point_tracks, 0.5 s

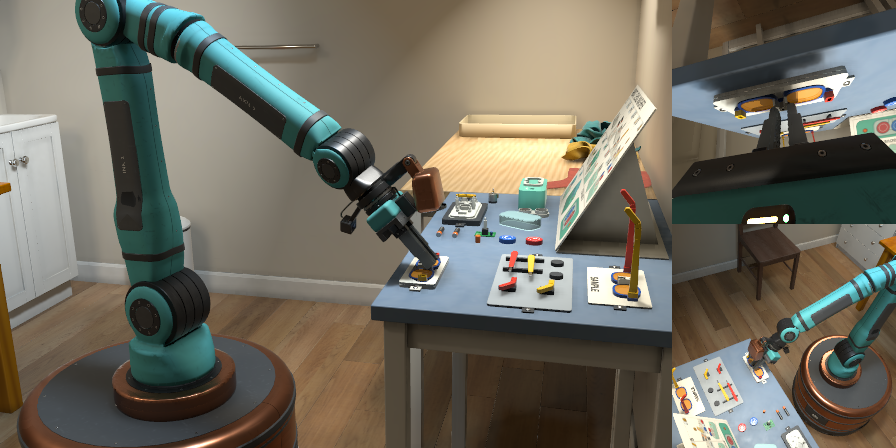R 158 59 1270, 65 76 0, 30 -26 92, 11. Camera 432, -3 -96 -27
0: (382.2, 203.9, 1.269)
1: (425.9, 260.3, 1.255)
2: (429.3, 254.8, 1.284)

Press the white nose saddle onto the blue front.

0: (382.1, 203.6, 1.269)
1: (425.0, 261.2, 1.249)
2: (429.9, 253.3, 1.290)
